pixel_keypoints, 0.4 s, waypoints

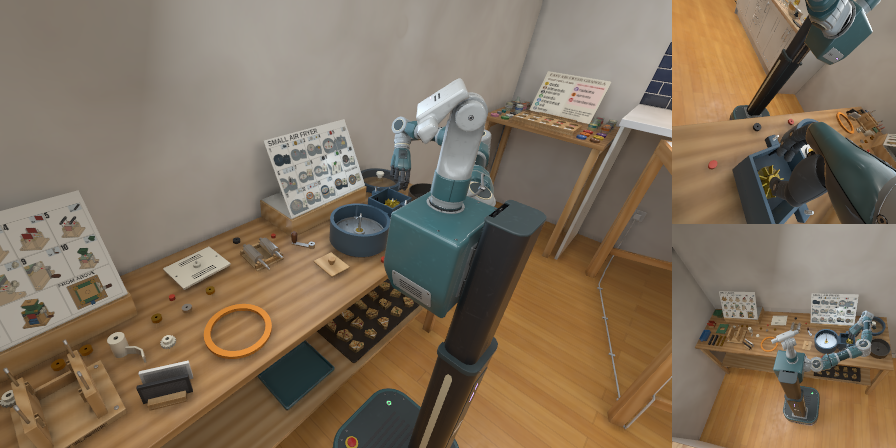R 263 -158 1409, -4 84 54, -8 54 -84, 31, tips 15 24 124, 24 70 125, 6 70 125, -10 40 65, -21 39 59. Base. Camera 815, 5 -83 -55

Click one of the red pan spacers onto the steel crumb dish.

R574397500571435502567445497t500498500i500501500m500501500r500500502l501500501 B500500500
